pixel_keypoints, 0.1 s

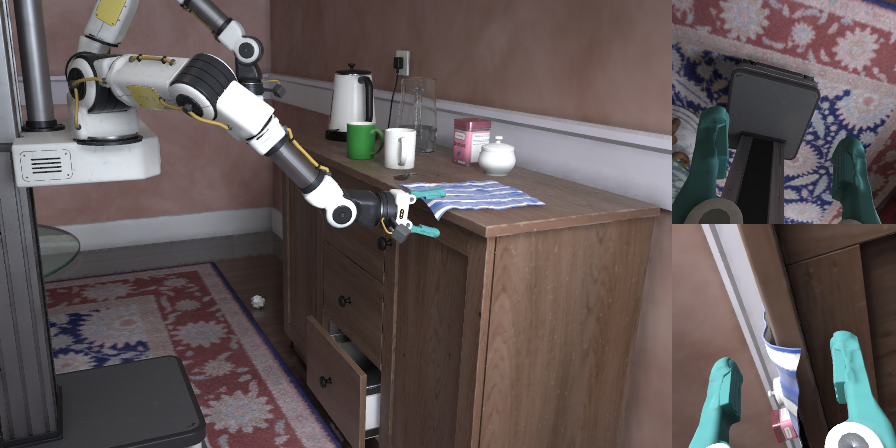R 189 -22 1213, 96 4 27, -11 96 25, 62. L -207 -223 1548, -1 96 28, 39 26 -88, 72. Camera 1109, 1 -96 -28

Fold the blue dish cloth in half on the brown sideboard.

R543474503604449503598510503 L413287500420366500410359500
